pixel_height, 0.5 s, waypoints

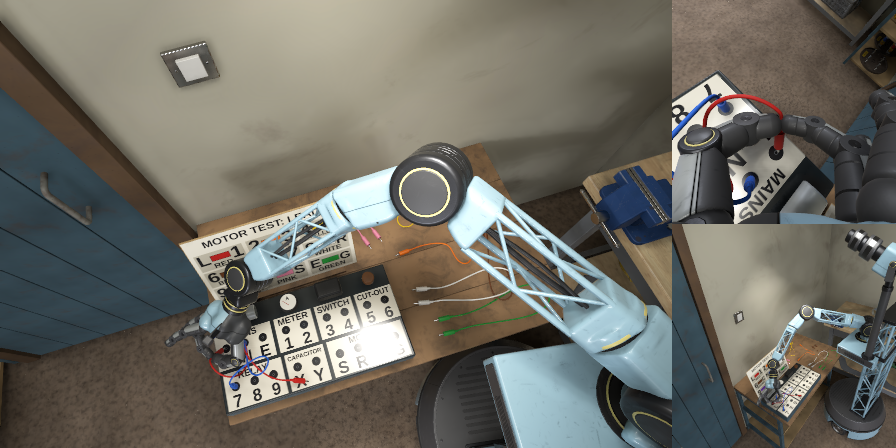R -381 1059 133, -48 69 -55, -83 -16 53, 0, tips 0 -15 159, 30 102 173, 0 6 162, -30 102 173. Camera 1172, -6 91 42, 100 6 0

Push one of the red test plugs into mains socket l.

R213354101500500500501t500505497i500500500m500493496r500500500
